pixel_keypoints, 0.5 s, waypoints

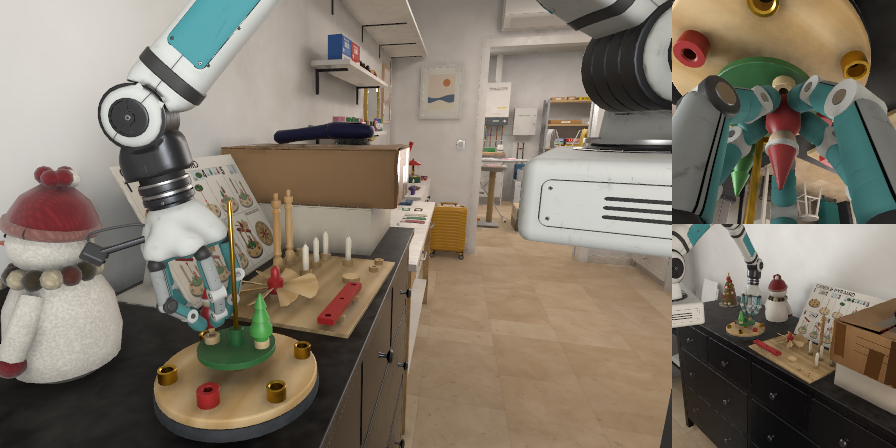R -163 114 539, 23 94 27, 50 -35 79, 18, tips 0 -18 147, 17 -6 147, 10 13 146, -10 13 147, -16 -6 146. Base. Camera 1291, 0 -98 -22

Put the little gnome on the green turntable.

R345515504368650515381636493t500513494i482504491m494489493r507485491l515505491
